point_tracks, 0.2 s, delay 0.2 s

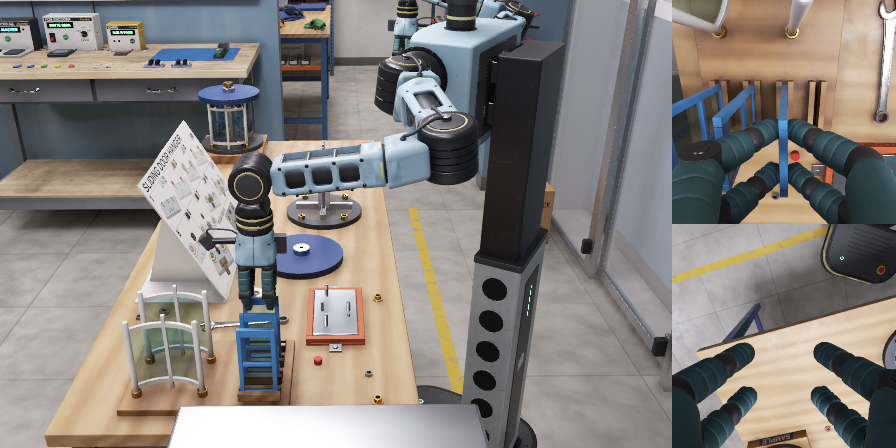R 198 -464 1944, -2 90 43, -26 41 -87, 40, tips 19 -28 131, 19 28 131, -19 28 131, -19 -29 131. L -129 128 1129, 0 90 43, 0 -43 90, 0, tips 19 7 130, 19 -9 131, -19 -8 131, -19 8 130. Base. Camera 755, -1 -90 -44
0: (405.9, 20.6, 1.892)
1: (405.2, 61.1, 1.970)
2: (401.6, 65.4, 1.918)
3: (0.019, -0.028, 0.131)
4: (0.019, 0.028, 0.131)
5: (-0.019, 0.028, 0.131)
6: (-0.019, -0.029, 0.131)
10: (254.7, 235.3, 1.077)
11: (259.3, 295.7, 1.138)
12: (258.1, 302.0, 1.120)
13: (0.019, 0.007, 0.130)
14: (0.019, -0.009, 0.131)
15: (-0.019, -0.008, 0.131)
16: (-0.019, 0.008, 0.130)
base: (0.000, 0.000, 0.000)

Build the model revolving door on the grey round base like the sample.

0: (406.1, 20.6, 1.892)
1: (405.3, 61.1, 1.970)
2: (401.7, 65.4, 1.918)
4: (0.019, 0.029, 0.131)
5: (-0.019, 0.029, 0.131)
10: (255.1, 186.8, 1.098)
11: (258.7, 248.7, 1.159)
12: (259.0, 254.2, 1.141)
13: (0.019, -0.012, 0.119)
14: (0.019, 0.021, 0.111)
15: (-0.019, 0.021, 0.111)
16: (-0.019, -0.020, 0.112)
